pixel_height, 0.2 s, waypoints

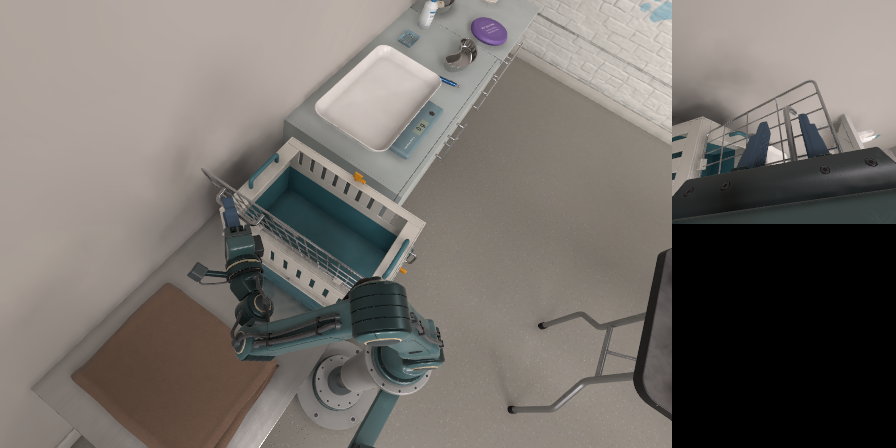R -104 684 371, -33 7 94, 6 -99 9, 40. Camera 1219, 15 87 46, 98 -17 0

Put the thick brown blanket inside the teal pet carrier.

R218228519493496508514
